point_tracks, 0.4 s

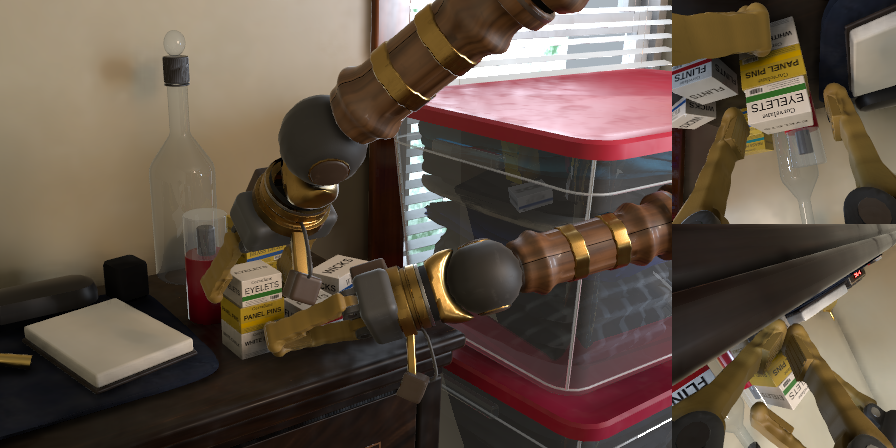R -55 113 775, -95 29 10, -22 -43 -88, 0. L -84 51 783, -35 57 74, -84 17 -52, 69. Camera 368, 0 -95 -31
0: (395.0, 302.2, 0.763)
1: (282.0, 339.6, 0.783)
2: (276.3, 333.6, 0.766)
10: (288.3, 204.3, 0.694)
11: (210.8, 283.6, 0.760)
12: (289.9, 265.6, 0.806)

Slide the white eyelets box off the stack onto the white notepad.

0: (394.7, 302.4, 0.762)
1: (281.9, 340.3, 0.783)
2: (275.8, 333.8, 0.765)
10: (288.1, 205.1, 0.693)
11: (223.1, 281.2, 0.767)
12: (279.1, 268.3, 0.799)
